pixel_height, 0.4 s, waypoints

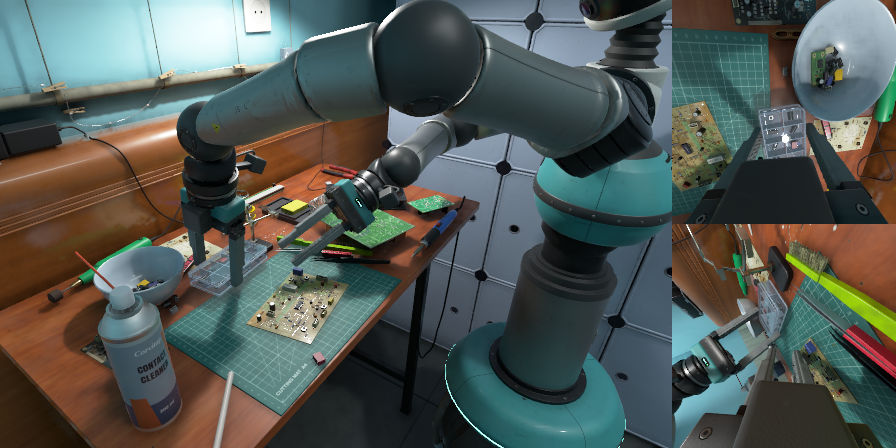R -67 339 541, -77 43 -47, 55 82 -16, 24. L -181 356 519, -12 98 17, -86 -19 46, 63. Camera 390, 0 47 88, 100 0 0

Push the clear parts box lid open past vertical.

R273262038500502500500 L230271035501481499490
